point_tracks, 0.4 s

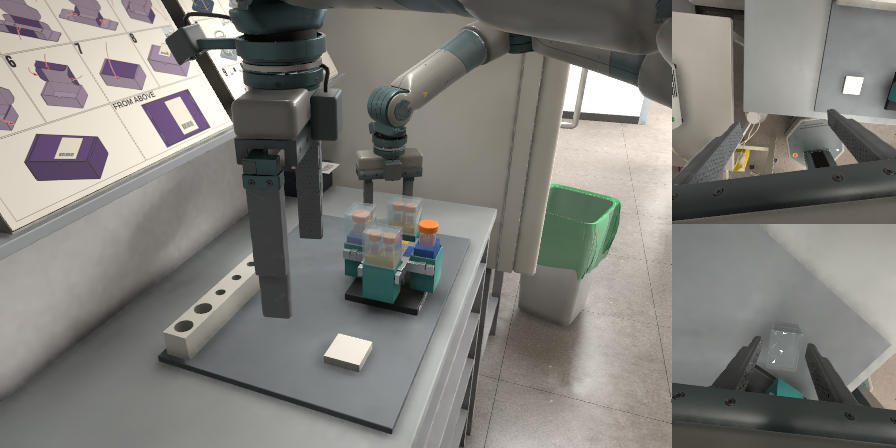R 109 4 1132, 2 89 45, 99 -7 9, 66. L -38 34 498, 3 89 45, 16 -45 88, 128. Base. Camera 1484, -2 -89 -45
0: (387.6, 172.6, 1.077)
1: (366.2, 226.4, 1.128)
2: (405.7, 223.7, 1.136)
10: (286.7, 136.1, 0.444)
11: (311.0, 224.0, 0.563)
12: (274.8, 305.0, 0.433)
base: (0.000, 0.000, 0.000)

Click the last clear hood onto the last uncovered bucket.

0: (387.9, 172.7, 1.077)
1: (369.9, 226.4, 1.128)
2: (402.9, 223.9, 1.135)
10: (287.0, 136.1, 0.444)
11: (311.1, 223.8, 0.563)
12: (274.9, 305.1, 0.433)
